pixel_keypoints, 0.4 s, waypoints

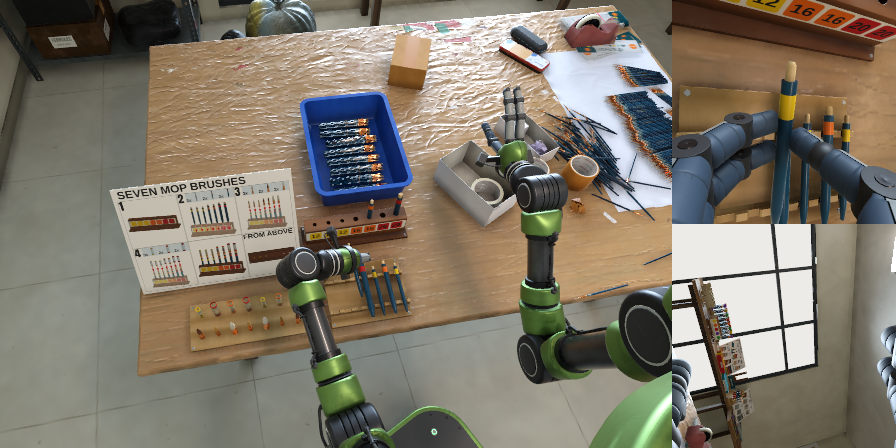R 369 -254 1050, -16 -95 27, 8 -28 -96, 126, tips 0 -75 146, 12 74 147, -12 74 147. L 43 98 1170, 25 10 96, 94 -27 -22, 5, tips 0 11 145, 12 -11 147, -12 -11 146. Base. Camera 1912, 3 -52 -85

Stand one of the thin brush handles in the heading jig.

R674404500648355500674306500t500500500i500500500m500500500 L513546478516516480509519477t500490496i500507497m500508497 B500500500
